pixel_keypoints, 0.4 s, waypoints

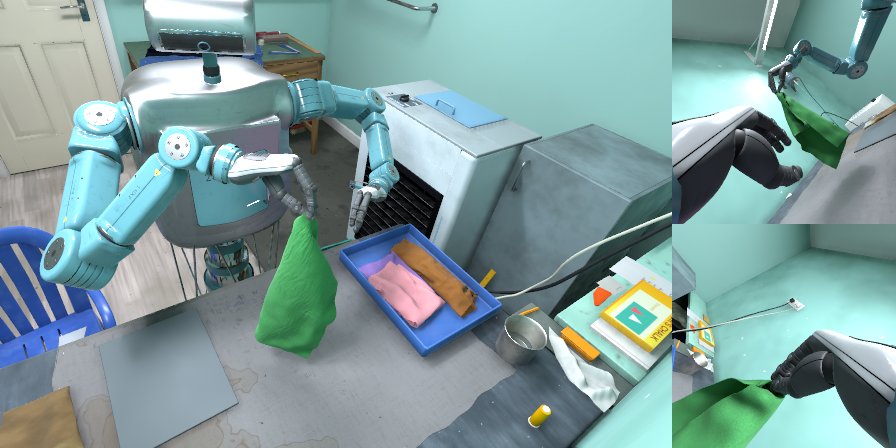R -45 -24 645, 57 79 24, 80 -47 -37, 0, tips 15 38 125, 21 48 125, 2 47 126. L 52 3 993, -33 91 -24, 12 29 95, 34, tips 15 -22 124, 21 -71 125, 4 -71 125. Base. Camera 814, 9 -77 -64

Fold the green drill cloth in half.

R428372481468467481478458481t504528488i498485493m503491495 L534430488521497491519486483t500500500i500500500m500500500
